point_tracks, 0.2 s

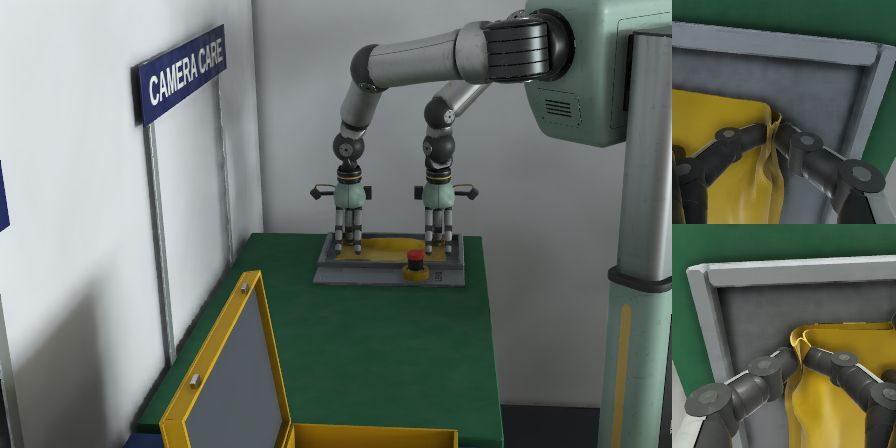R 250 33 2237, 3 93 36, -8 36 -93, 1, tips 0 1 143, 23 77 145, 0 20 145, -23 77 145. L 37 33 2256, 3 94 34, 9 -34 93, 1, tips 0 1 144, 23 -87 142, 0 -17 146, -23 -78 145. Base. Camera 792, -2 -95 -32
0: (437.3, 190.1, 2.194)
1: (436.6, 234.7, 2.246)
2: (436.8, 237.9, 2.227)
3: (0.000, 0.001, 0.143)
4: (0.023, 0.077, 0.145)
5: (0.000, 0.020, 0.145)
6: (-0.023, 0.077, 0.145)
10: (348.7, 190.1, 2.215)
11: (350.1, 234.7, 2.266)
12: (349.5, 237.7, 2.246)
13: (0.000, 0.001, 0.144)
14: (0.023, -0.087, 0.142)
15: (0.000, -0.017, 0.146)
16: (-0.023, -0.078, 0.145)
base: (0.000, 0.000, 0.000)

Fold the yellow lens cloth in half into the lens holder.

0: (437.4, 188.3, 2.197)
1: (436.7, 233.0, 2.249)
2: (436.9, 236.1, 2.230)
3: (0.000, 0.000, 0.143)
4: (0.023, 0.081, 0.143)
5: (0.000, 0.015, 0.143)
6: (-0.023, 0.081, 0.144)
10: (348.9, 188.4, 2.219)
11: (350.2, 233.0, 2.269)
12: (349.6, 235.9, 2.250)
13: (0.000, 0.001, 0.143)
14: (0.023, -0.089, 0.139)
15: (0.000, -0.011, 0.144)
16: (-0.023, -0.081, 0.144)
